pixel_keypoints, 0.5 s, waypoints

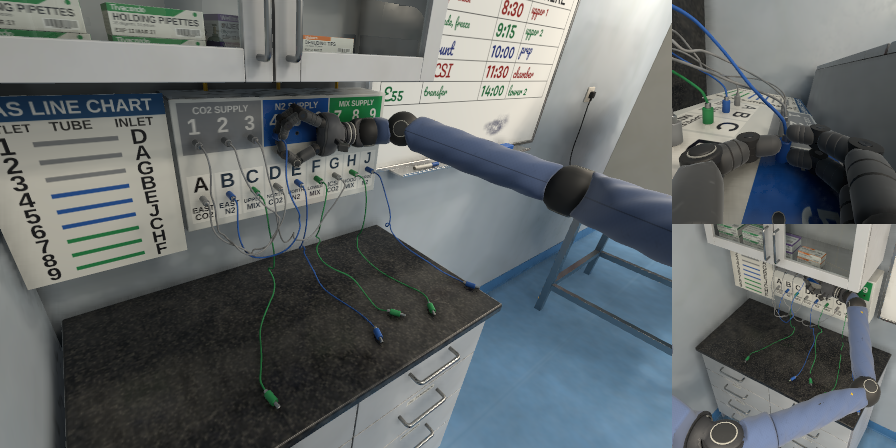R -139 -204 815, -86 18 -48, 13 -83 -55, 5, tips 0 -15 158, 15 12 160, -15 14 161. Base. Camera 644, 7 -88 -47

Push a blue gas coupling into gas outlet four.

R488366504444384510444357497t500491500i500510500m500510499 B500500500
